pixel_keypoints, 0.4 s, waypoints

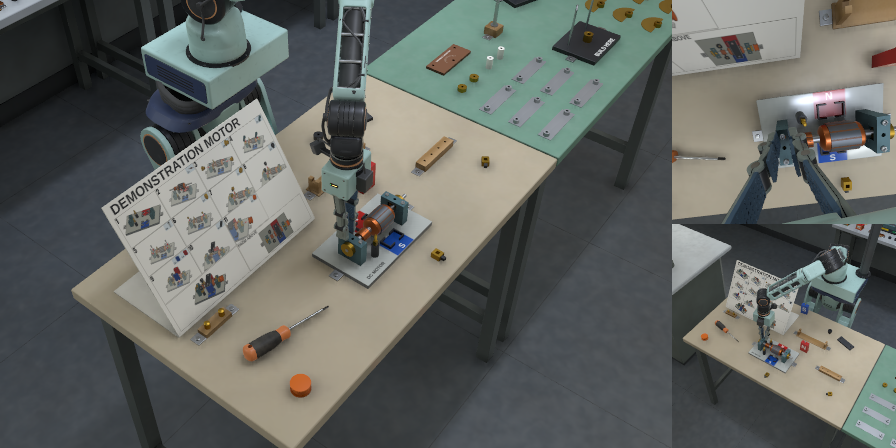R 21 5 1709, 0 71 71, 51 -61 61, 16. Base. Camera 1301, 0 -71 -71

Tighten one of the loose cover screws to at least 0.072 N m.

R509439501513513499504493502 B500501500
